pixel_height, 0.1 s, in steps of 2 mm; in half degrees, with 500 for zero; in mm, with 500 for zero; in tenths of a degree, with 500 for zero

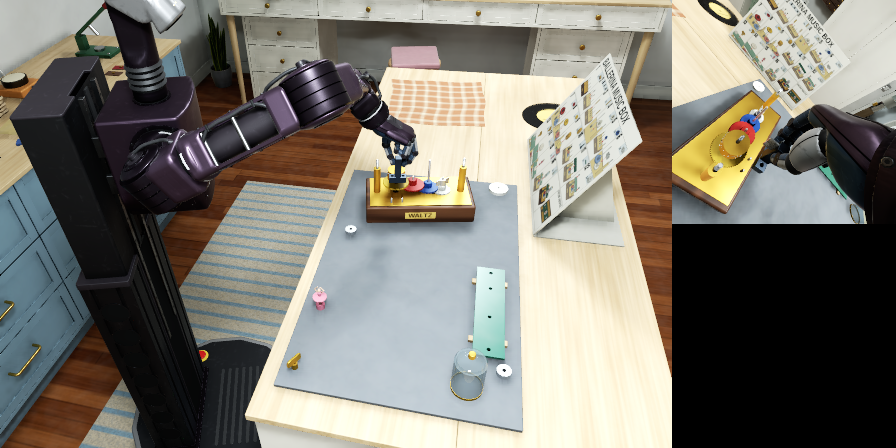R 106 651 997, 0 100 0, 100 0 -3, 9, tips 12 29 104, 20 50 105, 6 50 105, -9 35 47, -18 35 43. Base. Camera 1704, -3 64 77, 100 5 0

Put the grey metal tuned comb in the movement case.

R397170512500500500491t502516494i499492497m499493496r500500500l500500500 B500500500
